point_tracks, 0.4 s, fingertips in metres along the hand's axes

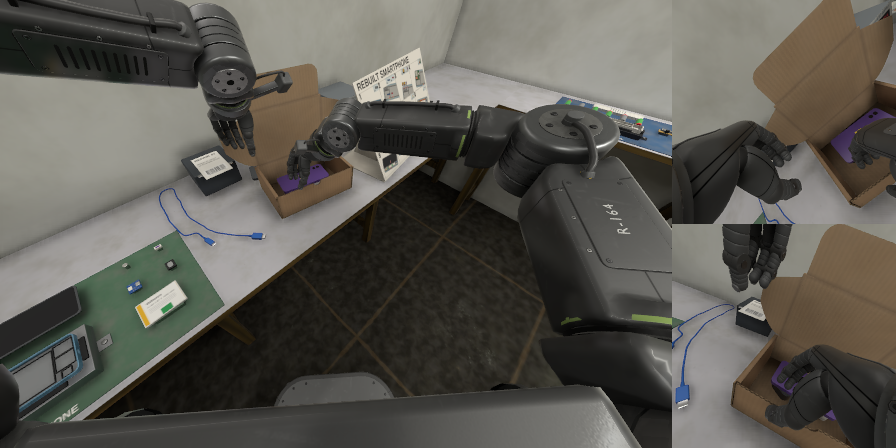R -97 -108 553, -29 73 62, -54 -65 53, 29, tips 13 18 105, 18 60 105, 3 60 105, -10 61 102, -23 62 91. L -180 -160 461, 1 63 78, 55 65 -53, 24, tips 13 -21 105, 18 -57 105, 3 -58 105, -11 -58 102, -23 -60 92. Base. Camera 470, 0 -63 -78
0: (305.8, 131.3, 0.479)
1: (300.4, 184.9, 0.540)
2: (291.4, 173.8, 0.566)
3 thumb: (0.013, 0.018, 0.105)
4 index: (0.018, 0.060, 0.105)
5 middle: (0.003, 0.060, 0.105)
6 ring: (-0.010, 0.061, 0.102)
7 little: (-0.023, 0.062, 0.091)
10: (224.8, 79.5, 0.368)
11: (251.1, 150.2, 0.450)
12: (243.9, 140.4, 0.473)
13 thumb: (0.013, -0.021, 0.105)
14 index: (0.018, -0.057, 0.105)
15 middle: (0.003, -0.058, 0.105)
16 ring: (-0.011, -0.058, 0.102)
17 little: (-0.023, -0.060, 0.092)
base: (0.000, 0.000, 0.000)

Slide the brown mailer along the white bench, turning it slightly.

0: (307.2, 144.2, 0.501)
1: (300.3, 192.2, 0.567)
2: (294.6, 185.1, 0.584)
3 thumb: (0.014, 0.033, 0.103)
4 index: (0.018, 0.052, 0.104)
5 middle: (0.003, 0.054, 0.104)
6 ring: (-0.010, 0.055, 0.102)
7 little: (-0.023, 0.057, 0.091)
10: (224.9, 79.5, 0.368)
11: (251.1, 150.3, 0.450)
12: (243.9, 140.3, 0.473)
13 thumb: (0.013, -0.021, 0.104)
